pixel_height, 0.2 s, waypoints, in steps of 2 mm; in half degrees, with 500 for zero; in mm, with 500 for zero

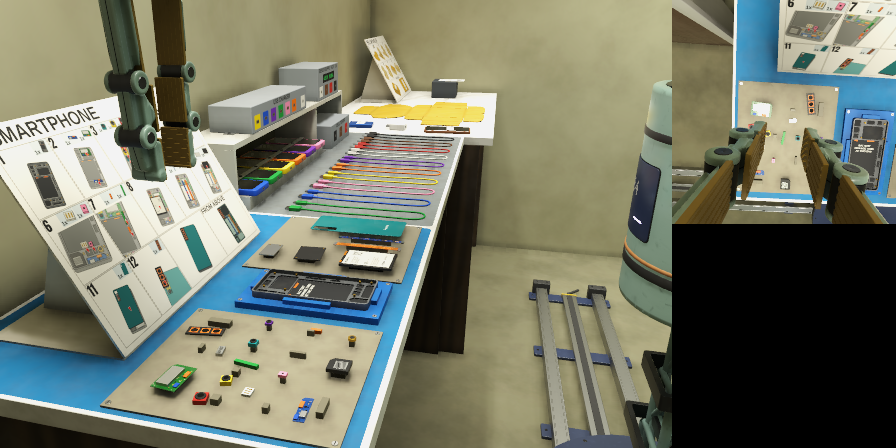R -175 129 572, 1 100 2, 33 -2 94, 40. Camera 1181, 0 35 94, 100 1 0

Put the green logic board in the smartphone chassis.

R139164522498500501500
